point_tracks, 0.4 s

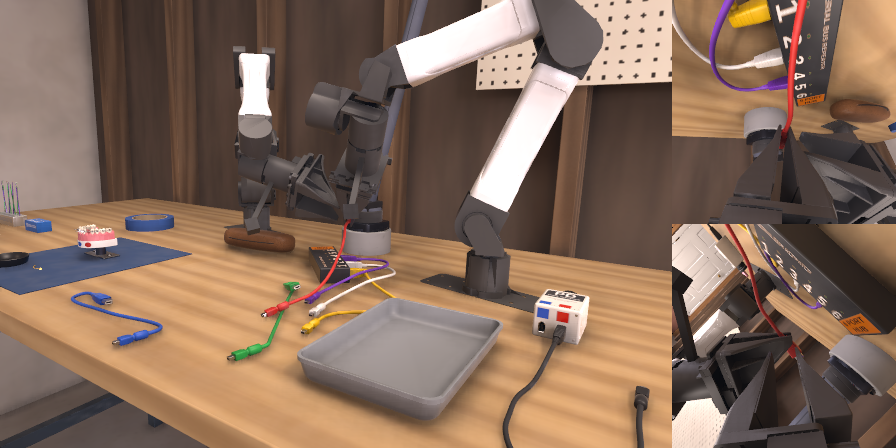R -5 -23 830, 93 34 -12, -16 70 69, 27. L 23 -8 821, -7 66 75, -95 -28 15, 8. Camera 226, 2 -98 -18
0: (269.6, 187.1, 0.845)
1: (334.4, 199.7, 0.814)
2: (330.2, 219.1, 0.846)
10: (355.3, 167.1, 0.731)
11: (340.6, 216.4, 0.823)
12: (355.9, 220.9, 0.819)

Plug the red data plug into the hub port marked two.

0: (252.8, 181.8, 0.822)
1: (312.2, 206.7, 0.779)
2: (314.2, 216.3, 0.824)
10: (370.5, 171.4, 0.739)
11: (343.2, 222.0, 0.820)
12: (354.2, 223.6, 0.824)
